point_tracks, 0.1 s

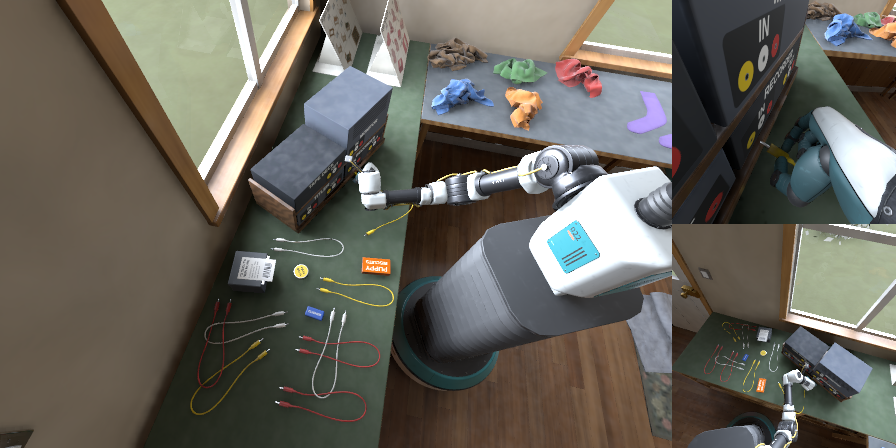R 92 -191 1268, -39 19 90, 61 -69 40, 1, tips 19 34 107, 19 56 108, 7 45 63, -10 43 56, -22 41 51. Base. Camera 1054, 3 -48 -88
0: (371.8, 166.2, 1.159)
1: (355.8, 178.1, 1.263)
2: (358.8, 174.9, 1.272)
3: (0.019, 0.034, 0.107)
4: (0.019, 0.056, 0.108)
5: (0.007, 0.045, 0.063)
6: (-0.010, 0.043, 0.056)
7: (-0.022, 0.041, 0.051)
base: (0.000, 0.000, 0.000)

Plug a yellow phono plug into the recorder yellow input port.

0: (369.6, 165.3, 1.166)
1: (353.9, 177.2, 1.270)
2: (356.7, 174.1, 1.278)
3: (0.020, 0.039, 0.105)
4: (0.020, 0.051, 0.105)
7: (-0.021, 0.041, 0.051)
